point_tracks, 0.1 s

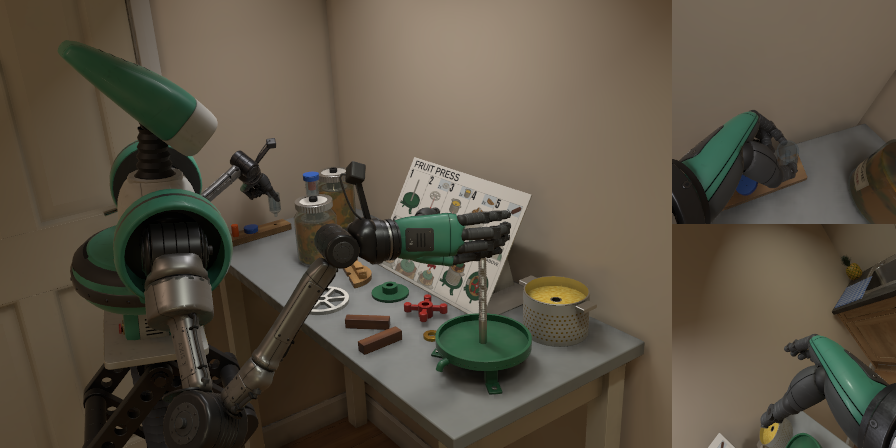R 201 -12 1105, 61 -19 77, 79 10 -60, 96, tips 15 -12 123, 21 106 124, 4 106 125, -13 107 122, -28 104 102. L -192 -85 2194, 54 62 57, 53 28 -80, 18, tips 15 -24 124, 15 -70 126, 6 -44 69, -10 -40 61, -21 -40 55. Base. Camera 820, -8 -93 -36
0: (426.6, 231.0, 1.012)
1: (433.4, 211.7, 1.139)
2: (502.1, 218.5, 1.070)
3: (0.015, -0.012, 0.123)
4: (0.021, 0.106, 0.124)
5: (0.004, 0.106, 0.125)
6: (-0.013, 0.107, 0.122)
7: (-0.028, 0.104, 0.102)
10: (247.3, 168.9, 2.126)
11: (274.4, 196.6, 2.179)
12: (268.7, 193.6, 2.209)
13: (0.015, -0.024, 0.124)
14: (0.015, -0.070, 0.126)
15: (0.006, -0.044, 0.069)
16: (-0.010, -0.040, 0.061)
17: (-0.021, -0.040, 0.055)
base: (0.000, 0.000, 0.000)

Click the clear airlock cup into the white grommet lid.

0: (426.7, 231.0, 1.012)
1: (433.5, 211.8, 1.139)
2: (502.2, 218.5, 1.070)
10: (254.1, 154.4, 2.112)
11: (280.2, 182.3, 2.169)
12: (276.9, 180.5, 2.188)
13: (0.016, -0.035, 0.122)
14: (0.017, -0.058, 0.123)
15: (0.006, -0.044, 0.067)
16: (-0.010, -0.040, 0.059)
17: (-0.021, -0.040, 0.054)
